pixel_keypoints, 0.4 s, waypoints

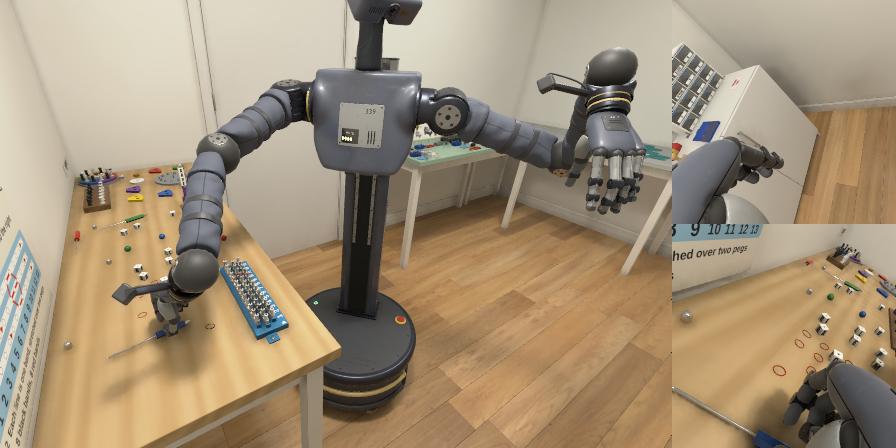R -354 212 677, -20 90 39, -67 -41 61, 8, tips 17 30 106, 18 64 108, 7 43 74, -10 40 66, -22 39 59. L 442 -58 587, -3 88 47, 25 -44 86, 96, tips 15 12 123, 21 -106 124, 4 -106 125, -13 -107 122, -28 -104 102. Base. Camera 530, 3 -88 -47

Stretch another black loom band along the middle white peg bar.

R330563507337640513330633502t500504500i500494500m500500500r500500500l500500500 L771349500 B500500500
